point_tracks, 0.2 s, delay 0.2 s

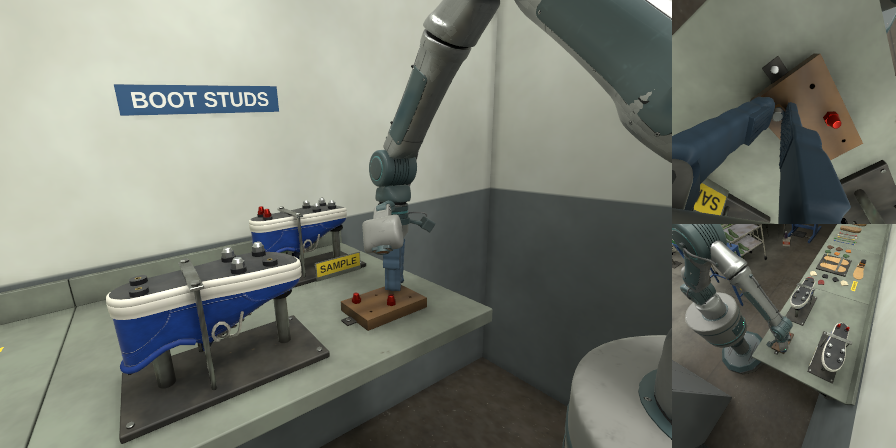R 124 130 740, 4 99 17, -36 17 -92, 13. Camera 353, -7 -97 -25
0: (391.9, 228.6, 0.720)
1: (393.9, 280.6, 0.755)
2: (390.7, 285.7, 0.724)

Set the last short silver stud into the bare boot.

0: (381.0, 202.8, 0.686)
1: (382.7, 258.8, 0.719)
2: (385.2, 262.6, 0.690)
